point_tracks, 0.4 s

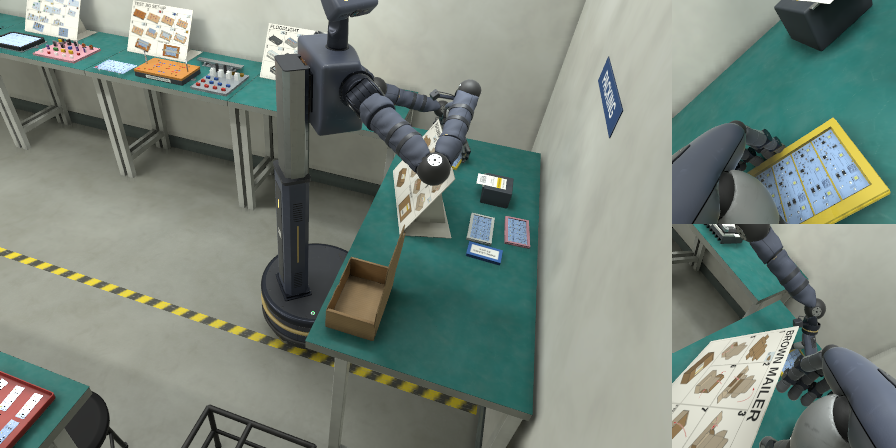R 393 -331 1679, -4 76 64, 3 -64 77, 46, tips 15 16 124, 21 77 126, 4 77 125, -13 77 121, -27 79 109. L 533 -309 2165, -9 79 60, -87 -36 34, 86, tips 15 1 125, 20 -99 126, 4 -100 125, -13 -99 122, -28 -96 107. Base. Camera 1956, 5 -76 -65
0: (453.1, 97.9, 1.602)
1: (447.6, 134.2, 1.653)
2: (444.9, 125.0, 1.704)
3: (0.015, 0.016, 0.124)
4: (0.021, 0.077, 0.126)
5: (0.004, 0.077, 0.125)
6: (-0.013, 0.077, 0.121)
7: (-0.027, 0.079, 0.109)
10: (458.4, 131.4, 2.093)
11: (441.0, 151.7, 2.183)
12: (463.0, 158.9, 2.147)
13: (0.015, 0.001, 0.125)
14: (0.020, -0.099, 0.126)
15: (0.004, -0.100, 0.125)
16: (-0.013, -0.099, 0.122)
17: (-0.028, -0.096, 0.107)
base: (0.000, 0.000, 0.000)

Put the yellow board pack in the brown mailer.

0: (453.0, 97.9, 1.601)
1: (447.5, 134.2, 1.653)
2: (444.8, 125.0, 1.704)
6: (-0.013, 0.078, 0.121)
7: (-0.027, 0.080, 0.109)
10: (458.8, 130.4, 2.090)
11: (442.8, 151.3, 2.177)
12: (461.7, 157.6, 2.146)
13: (0.015, -0.010, 0.126)
14: (0.020, -0.090, 0.127)
15: (0.004, -0.097, 0.126)
16: (-0.012, -0.098, 0.122)
17: (-0.028, -0.097, 0.106)
